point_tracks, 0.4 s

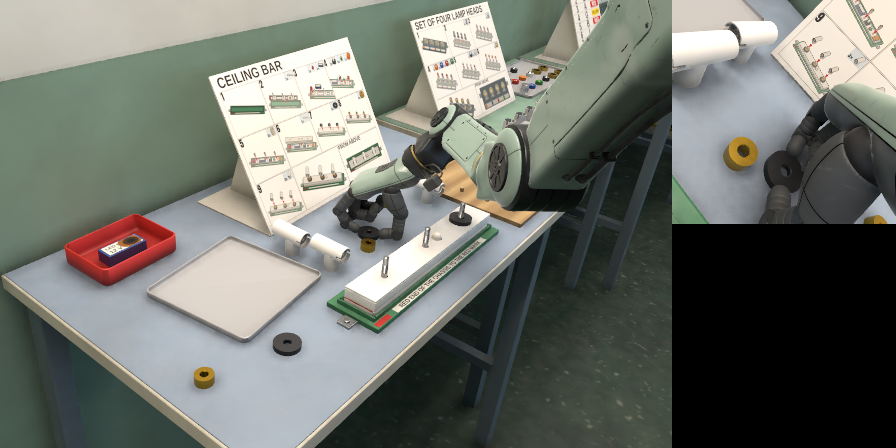R 62 22 1214, -7 86 51, -95 -22 23, 21, tips 22 28 128, 23 84 130, 8 53 87, -13 49 77. Base. Camera 624, 7 -86 -50
0: (374.3, 177.7, 1.153)
1: (378.1, 236.9, 1.209)
2: (357.4, 232.1, 1.219)
3: (0.022, 0.028, 0.128)
4: (0.023, 0.084, 0.130)
5: (0.008, 0.053, 0.087)
6: (-0.013, 0.049, 0.077)
base: (0.000, 0.000, 0.000)

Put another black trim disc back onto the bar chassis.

0: (381.3, 164.8, 1.130)
1: (381.1, 224.8, 1.188)
2: (367.7, 222.4, 1.193)
3: (0.023, 0.034, 0.127)
4: (0.024, 0.078, 0.129)
5: (0.008, 0.053, 0.081)
6: (-0.013, 0.049, 0.072)
